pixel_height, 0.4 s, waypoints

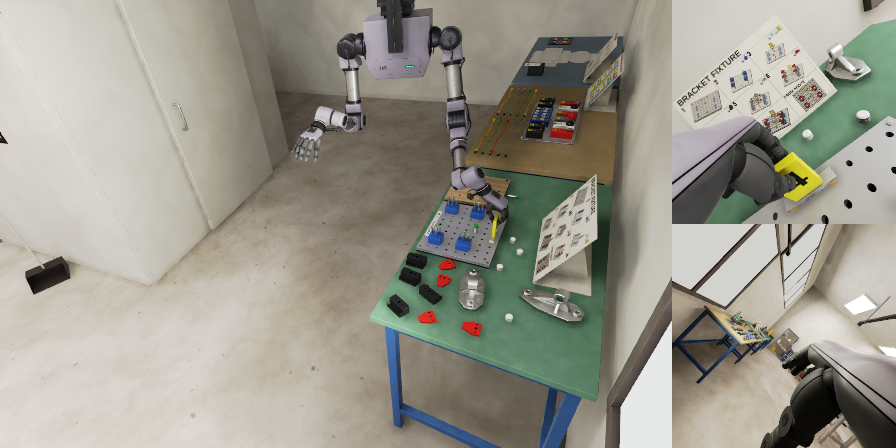R -213 747 1472, -32 84 -44, -29 -53 -80, 96, tips 15 -12 123, 26 105 124, 5 106 125, -16 106 122, -40 102 103. L 542 1069 1332, 3 100 -1, -86 3 51, 6, tips 15 -38 124, 21 -59 125, 5 -58 125, -12 -43 56, -28 -40 51. Base. Camera 1152, -8 60 80, 99 13 0

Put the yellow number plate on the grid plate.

R309158405501500499500 L495221079500500500494t500496499i500502499m500502499r500501500l500501500 B500500500
